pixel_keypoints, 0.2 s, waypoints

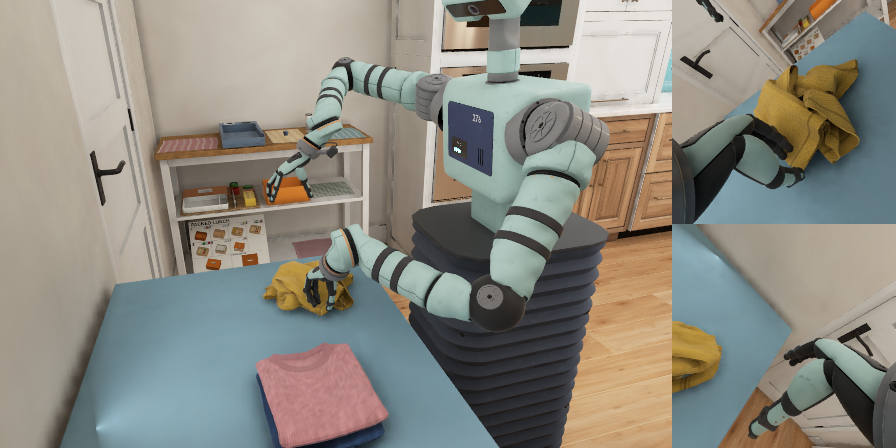R -115 -71 1179, 2 93 38, -97 11 -23, 81, tips 13 -10 103, 18 89 104, 3 90 105. L -32 177 1027, 2 92 39, 74 25 -63, 22, tips 13 -19 105, 18 -55 106, 4 -54 105. Base. Camera 588, -2 -92 -39

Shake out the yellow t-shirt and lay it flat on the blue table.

R452389500 L483545500490620503480612497t500494500i500507500m500505500 B500500500
